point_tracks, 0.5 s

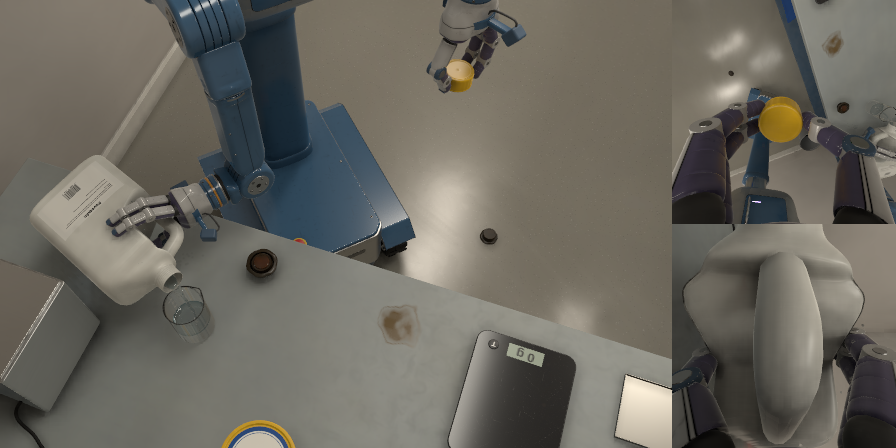R -350 25 1170, -84 50 -23, -1 -43 -90, 112, tips 0 -73 142, 12 57 148, -12 55 148. L 177 -218 1006, 0 56 83, -73 56 -38, 37, tips 0 25 145, 12 -28 146, -12 -30 146. Camera 2036, -5 -50 -87
0: (191.1, 203.1, 1.197)
1: (138.8, 252.8, 1.230)
2: (117.1, 220.9, 1.110)
3: (0.000, -0.073, 0.142)
4: (0.012, 0.057, 0.148)
5: (-0.012, 0.055, 0.148)
10: (469.9, 6.5, 0.906)
11: (442.9, 83.2, 0.995)
12: (469.2, 64.4, 1.017)
13: (0.000, 0.025, 0.145)
14: (0.012, -0.028, 0.146)
15: (-0.012, -0.030, 0.146)

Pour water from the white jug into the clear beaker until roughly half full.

0: (191.4, 201.0, 1.195)
1: (136.7, 248.4, 1.219)
2: (119.1, 220.5, 1.113)
3: (0.000, -0.023, 0.145)
4: (0.012, 0.029, 0.148)
5: (-0.012, 0.025, 0.145)
10: (470.7, 4.4, 0.907)
11: (447.1, 78.9, 0.998)
12: (466.5, 65.0, 1.015)
13: (0.000, -0.007, 0.131)
14: (0.012, 0.002, 0.134)
15: (-0.012, -0.003, 0.138)
